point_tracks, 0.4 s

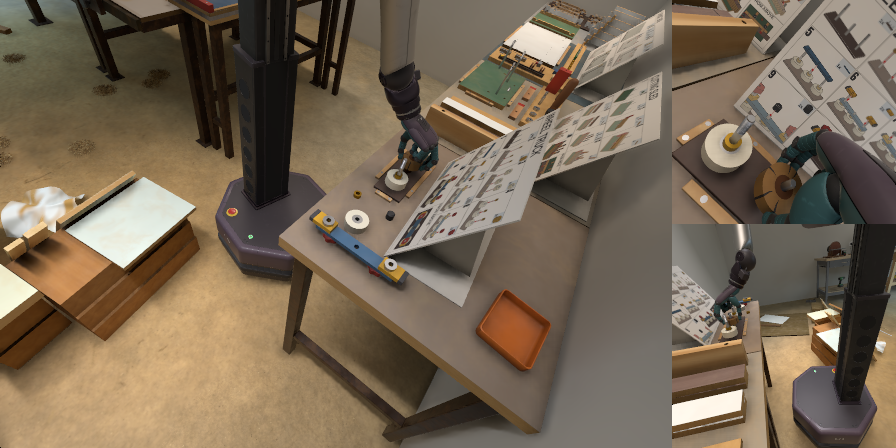R 207 -172 874, -17 60 78, 88 44 -15, 48, tips 15 15 124, 24 78 125, 6 78 125, -10 40 59, -21 39 53. Base. Camera 1412, 17 -60 -78
0: (429.5, 121.0, 0.781)
1: (400.2, 153.7, 0.879)
2: (423.6, 164.1, 0.869)
3: (0.015, 0.015, 0.124)
4: (0.024, 0.078, 0.125)
5: (0.006, 0.078, 0.125)
6: (-0.010, 0.040, 0.059)
7: (-0.021, 0.039, 0.053)
base: (0.000, 0.000, 0.000)

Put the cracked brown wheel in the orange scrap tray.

0: (437.8, 102.7, 0.741)
1: (408.7, 140.3, 0.838)
2: (428.2, 148.6, 0.831)
3: (0.016, 0.036, 0.120)
4: (0.022, 0.066, 0.123)
5: (0.006, 0.065, 0.122)
6: (-0.010, 0.041, 0.057)
7: (-0.021, 0.040, 0.052)
